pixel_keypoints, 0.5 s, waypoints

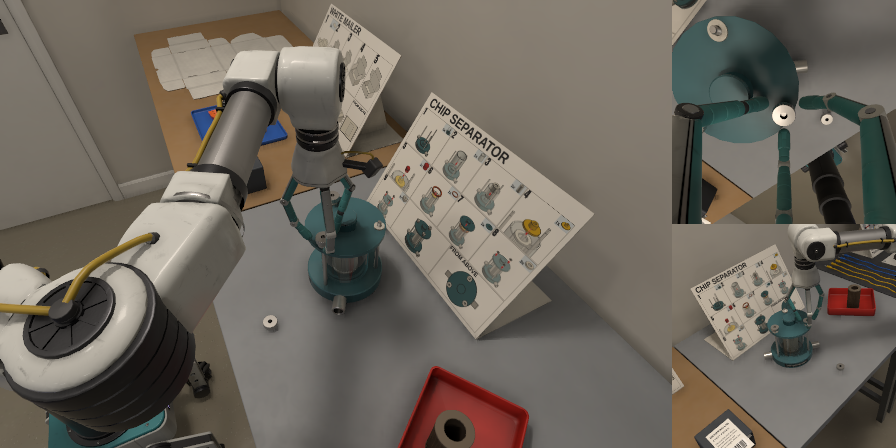R -22 23 721, 2 70 72, -71 51 -48, 40, tips 0 -27 199, 23 13 200, -23 13 200. Base. Camera 705, -1 -70 -72

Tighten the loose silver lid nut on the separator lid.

R483441500495508495477528505t500509501i492495500m508495500 B500500500
